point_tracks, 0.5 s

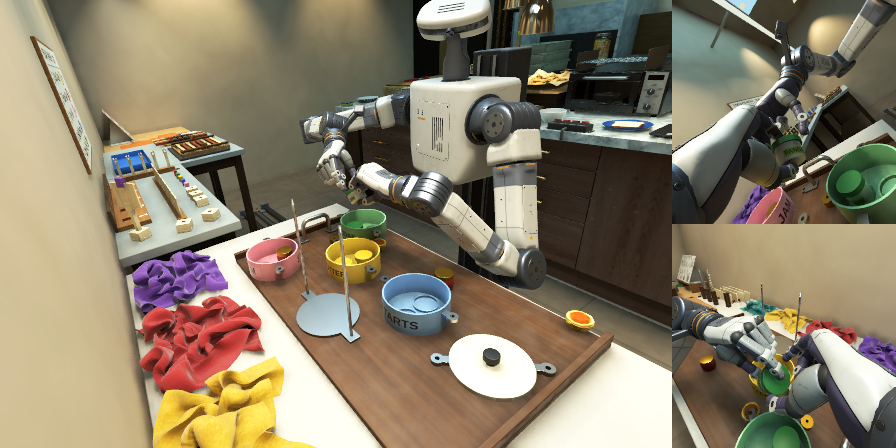R 37 -98 901, 48 87 -14, -57 19 -80, 36, tips 15 12 124, 15 82 126, 6 44 74, -10 40 66, -21 39 59. L 53 -77 891, -51 40 76, 47 87 -14, 17, tips 14 -24 124, 15 -68 125, 6 -45 64, -10 -42 57, -21 -41 52. Base. Camera 488, -10 -90 -43
0: (327.3, 144.4, 0.917)
1: (355.5, 183.2, 0.923)
2: (343.7, 185.4, 0.878)
3: (0.015, 0.012, 0.124)
4: (0.015, 0.082, 0.126)
5: (0.006, 0.044, 0.074)
6: (-0.010, 0.040, 0.066)
7: (-0.021, 0.039, 0.059)
10: (386.0, 167.5, 0.799)
11: (359.9, 198.8, 0.888)
12: (352.8, 186.0, 0.893)
13: (0.014, -0.024, 0.124)
14: (0.015, -0.068, 0.125)
15: (0.006, -0.045, 0.064)
16: (-0.010, -0.042, 0.057)
17: (-0.021, -0.041, 0.052)
base: (0.000, 0.000, 0.000)

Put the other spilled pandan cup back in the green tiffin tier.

0: (329.6, 147.6, 0.916)
1: (357.6, 186.4, 0.922)
2: (346.2, 188.7, 0.878)
3: (0.015, 0.014, 0.124)
4: (0.015, 0.080, 0.125)
7: (-0.021, 0.039, 0.060)
10: (386.1, 167.4, 0.799)
11: (358.5, 196.1, 0.889)
12: (354.2, 188.5, 0.892)
13: (0.015, -0.031, 0.123)
14: (0.016, -0.061, 0.124)
17: (-0.021, -0.040, 0.053)
